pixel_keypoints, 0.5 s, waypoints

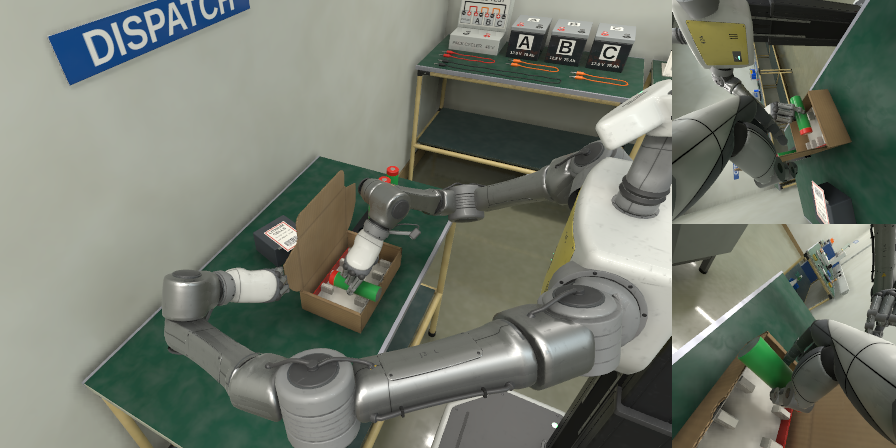R 49 153 1112, -21 64 73, -48 58 -65, 21, tips 14 25 134, 17 75 136, 7 49 67, -11 47 59. L -146 132 971, 7 -5 100, -100 -1 6, 17, tips 15 -28 134, 16 -74 135, 7 -47 80, -11 -43 71. Base. Camera 939, -3 -76 -65

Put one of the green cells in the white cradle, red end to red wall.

R526539510514579500510588507t505526492i503475492m500499501r500500501 L421604500427587500440587500t500500500i500500500m500500499r500500500 B500500500
